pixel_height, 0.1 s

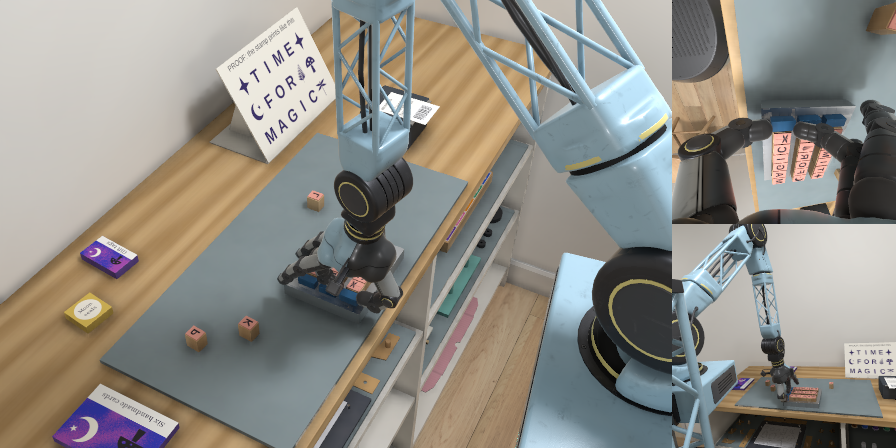R 23 945 864, -11 98 17, -87 -17 46, 25, tips 0 -26 158, 30 105 171, 0 22 160, -30 106 171. Base. Camera 996, 0 67 74, 100 0 0

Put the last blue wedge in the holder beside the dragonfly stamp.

R348293048499500501485t500502499i500500500m500495498r500500500 B500500500
